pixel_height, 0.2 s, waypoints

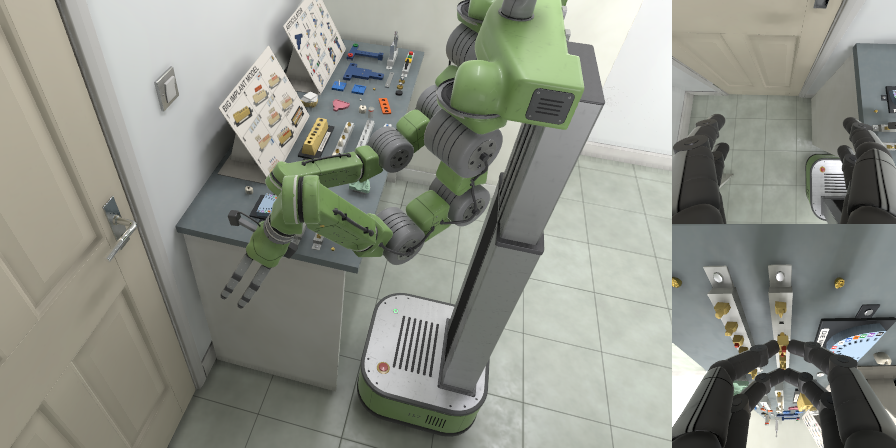R -67 1016 1048, 12 87 49, -97 0 25, 6, tips 18 -11 146, 18 11 146, -18 5 145, -18 -6 145. L -149 787 638, -44 89 12, 26 0 97, 126, tips 18 74 147, 18 -74 147, -18 -74 147, -18 74 147. Base. Camera 1085, 2 71 70, 100 -3 0

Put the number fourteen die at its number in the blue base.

R297203084500488499494t500512494i500481491m500484491r500517491 L248268298 B500500500
